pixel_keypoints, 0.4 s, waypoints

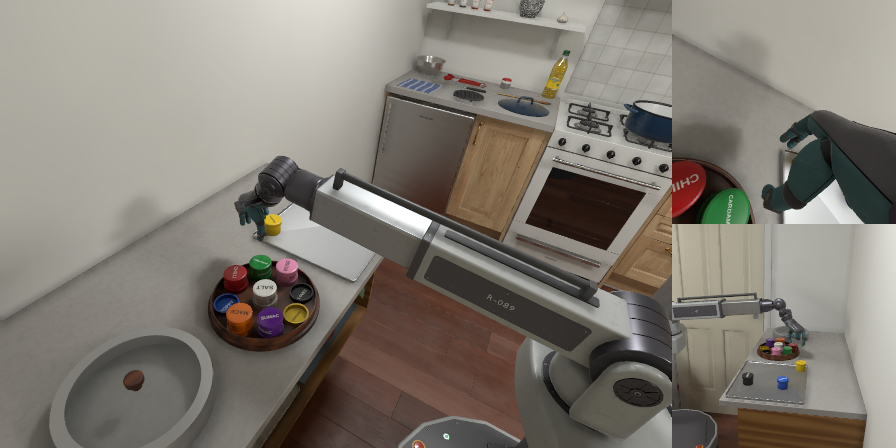R -213 10 943, -8 80 59, -61 -51 61, 64, tips 15 8 122, 23 88 123, 6 87 123, -9 32 79, -18 32 70. Camera 1565, 9 -80 -60

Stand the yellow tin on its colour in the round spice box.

R433421610441490603426465602t500500500i500500500m500500500r500500500l500500500
